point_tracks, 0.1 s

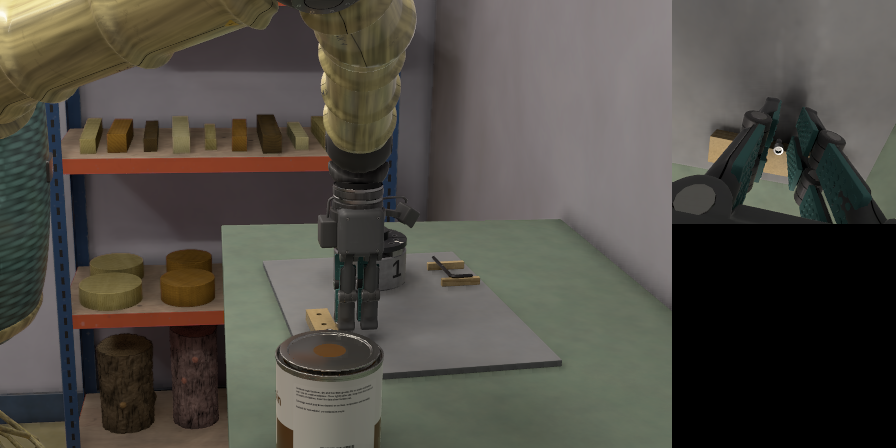R 26 115 1275, -1 96 28, 14 28 -95, 19. Base. Camera 517, 2 -96 -29
0: (356.5, 222.9, 1.241)
1: (352.5, 305.8, 1.294)
2: (357.3, 316.7, 1.257)
base: (0.000, 0.000, 0.000)

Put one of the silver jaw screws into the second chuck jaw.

0: (356.8, 223.1, 1.241)
1: (353.5, 307.7, 1.288)
2: (356.8, 315.3, 1.262)
